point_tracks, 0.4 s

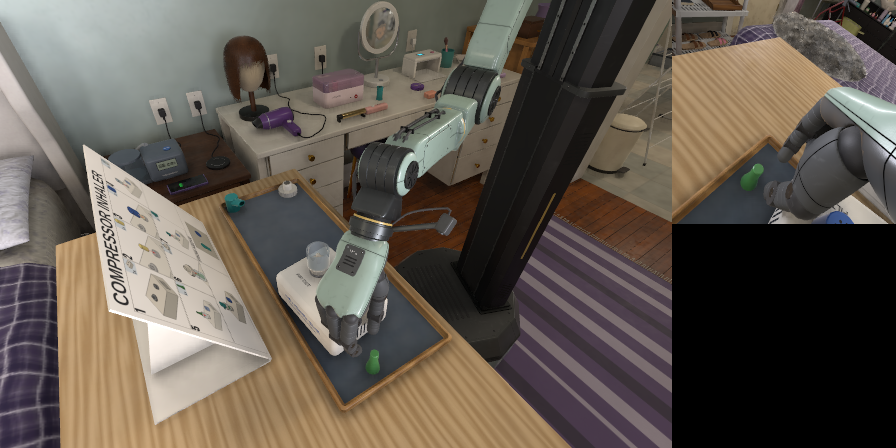R 44 177 547, 14 81 57, -63 51 -58, 14, tips 20 33 149, 21 79 150, 8 52 90, -13 48 80. Camera 574, 0 -75 -66
0: (354.6, 280.3, 0.479)
1: (368.9, 327.5, 0.557)
2: (356.3, 342.7, 0.537)
3: (0.020, 0.033, 0.149)
4: (0.021, 0.079, 0.150)
5: (0.008, 0.052, 0.090)
6: (-0.013, 0.048, 0.080)

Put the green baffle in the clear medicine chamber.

0: (362.3, 287.4, 0.476)
1: (375.5, 334.1, 0.554)
2: (363.2, 349.4, 0.534)
3: (0.020, 0.033, 0.148)
4: (0.021, 0.080, 0.150)
5: (0.007, 0.052, 0.090)
6: (-0.013, 0.049, 0.079)
